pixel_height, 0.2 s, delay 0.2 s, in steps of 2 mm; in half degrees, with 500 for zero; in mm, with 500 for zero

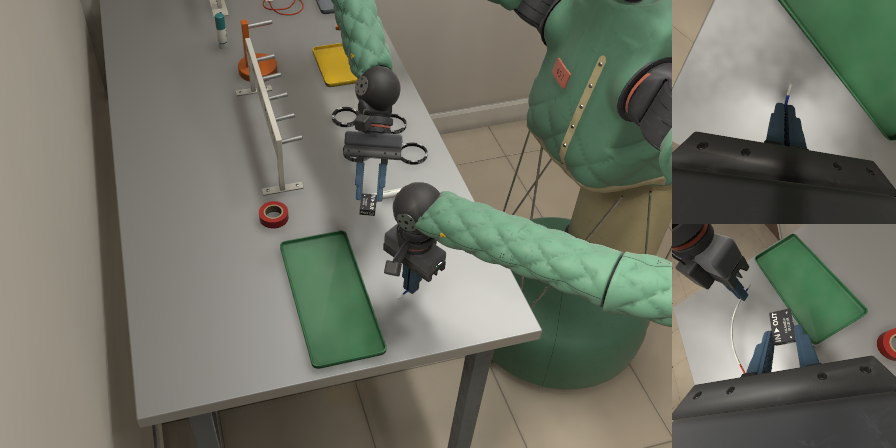R 57 1102 1108, -8 70 -70, -99 0 12, 29. L 133 1181 947, 0 100 0, -71 0 71, 3. Camera 2021, -1 73 68, 100 1 0

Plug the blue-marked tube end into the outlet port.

R368194459500500500471 L404264444500546500497
